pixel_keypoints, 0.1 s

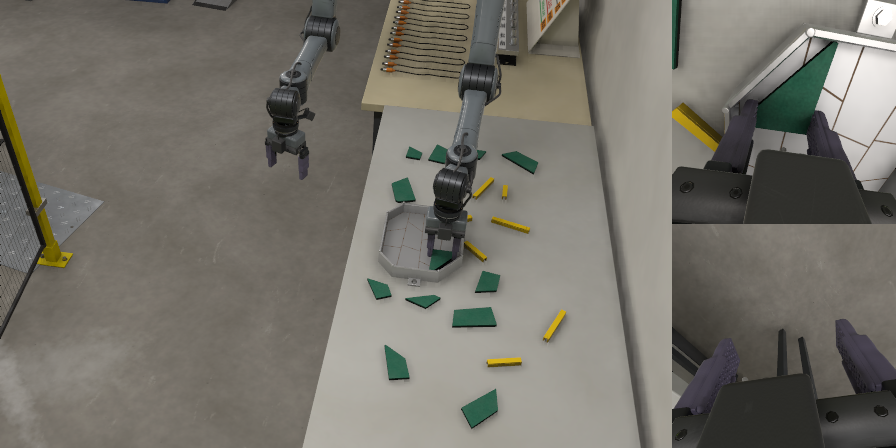R -133 -156 2060, -1 75 66, -84 -36 40, 94. L 264 68 1851, 0 75 66, -98 -13 15, 49. Base. Camera 1301, 1 -75 -66

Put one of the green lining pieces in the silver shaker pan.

R450361500 L609488502588539503622545502
